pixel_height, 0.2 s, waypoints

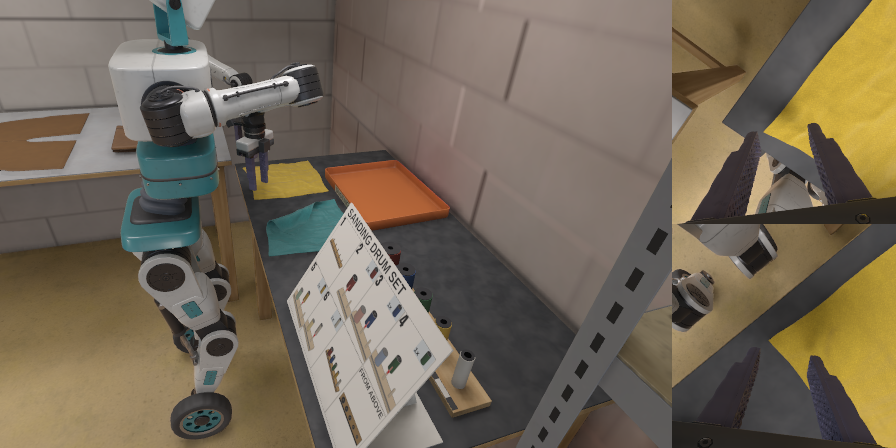R -225 648 1209, 1 100 2, 49 -2 87, 50. L -302 648 1436, 2 100 -3, 90 -3 -43, 50. Base. Camera 714, 3 55 83, 100 -5 0

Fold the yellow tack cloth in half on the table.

R256186047501497500500 L245157047501502500500 B500500500
